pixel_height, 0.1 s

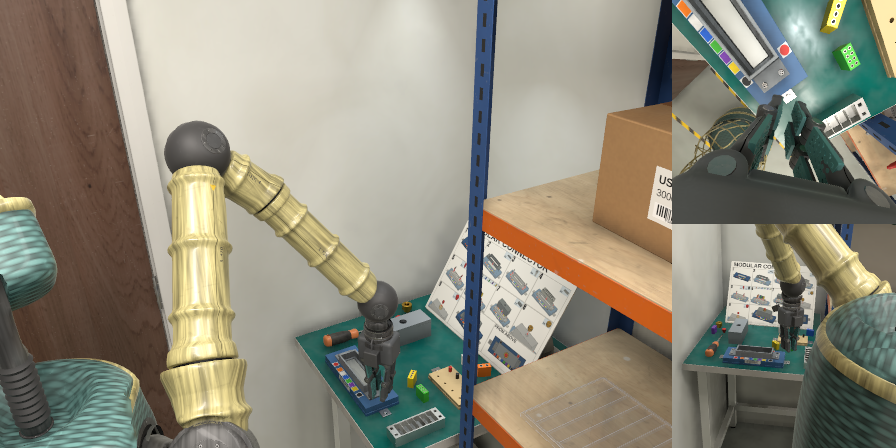R 50 924 1078, 0 100 0, 89 0 -46, 15. Camera 1009, -2 43 90, 100 6 0

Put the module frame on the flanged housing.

R392389091500530500500
